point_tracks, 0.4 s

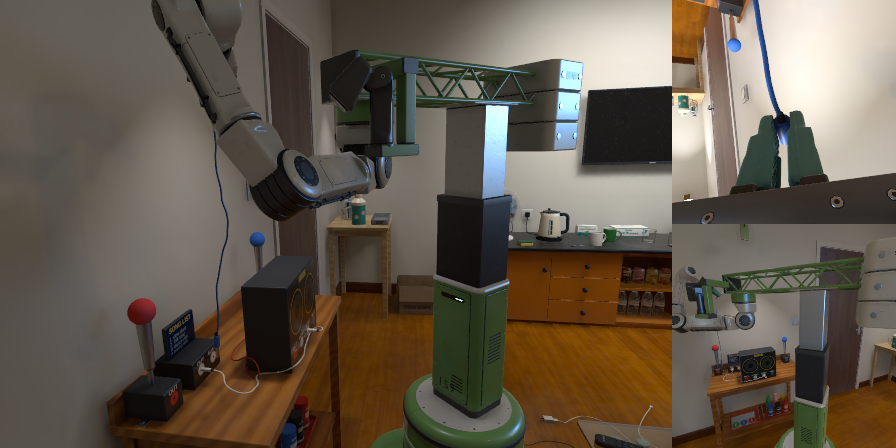R -280 -274 868, -33 43 84, -90 11 -41, 13. Base. Camera 1376, -3 -98 -20
0: (210.8, 54.7, 0.767)
1: (214.8, 97.9, 0.874)
2: (199.3, 97.7, 0.861)
base: (0.000, 0.000, 0.000)

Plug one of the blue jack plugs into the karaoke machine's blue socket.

0: (210.8, 55.0, 0.767)
1: (211.8, 98.1, 0.872)
2: (202.4, 98.0, 0.864)
